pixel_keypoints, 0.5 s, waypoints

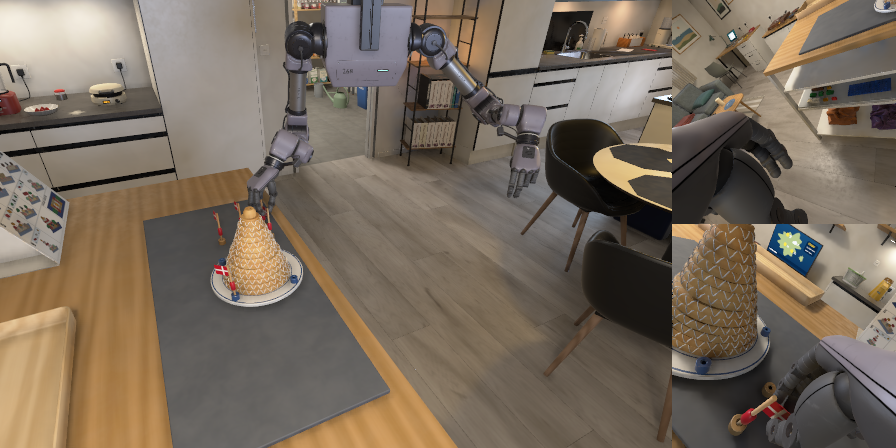R -226 -45 1266, 4 91 41, -76 30 -58, 14, tips 15 32 124, 22 61 125, 5 60 125, -11 40 66, -27 38 59. L 544 -107 1226, -1 85 53, 31 -50 81, 42, tips 15 -19 124, 23 -76 125, 5 -75 125, -11 -40 66, -27 -38 59. Base. Camera 1583, 1 -85 -53

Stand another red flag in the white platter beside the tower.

R424424500431476497426479503t500506501i500490500m500491500r500500499l500500500 L684393500673442497674453503t500500500i500500500m500501500r500500500l500500499 B500500500
